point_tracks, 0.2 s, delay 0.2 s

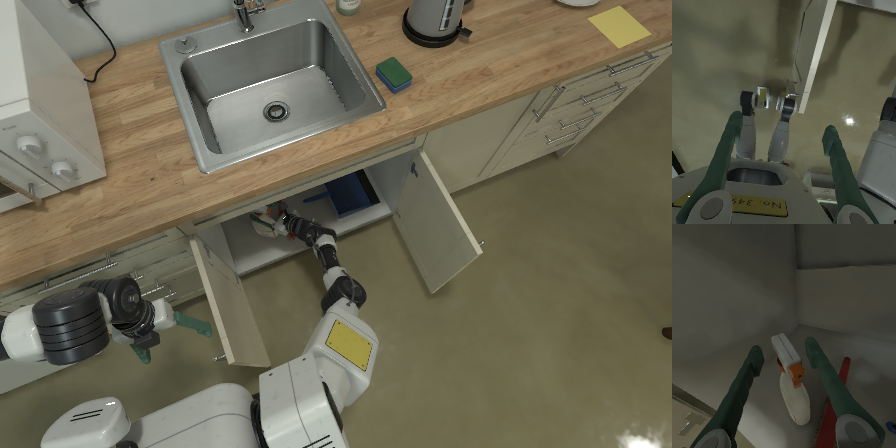R -295 -56 1438, -81 -33 49, 52 -79 32, 66. L -352 261 812, 9 54 83, 92 -37 14, 124. Camera 1571, 0 -37 -93
0: (282.1, 218.6, 1.378)
1: (253.1, 217.5, 1.424)
2: (266.0, 200.2, 1.452)
10: (147.8, 324.0, 0.712)
11: (207.2, 327.7, 0.822)
12: (143.4, 354.9, 0.801)

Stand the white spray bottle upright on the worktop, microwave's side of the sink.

0: (277.9, 216.8, 1.388)
1: (249.3, 215.6, 1.435)
2: (262.3, 198.6, 1.462)
10: (147.8, 324.0, 0.712)
11: (207.3, 327.7, 0.822)
12: (143.5, 354.9, 0.802)
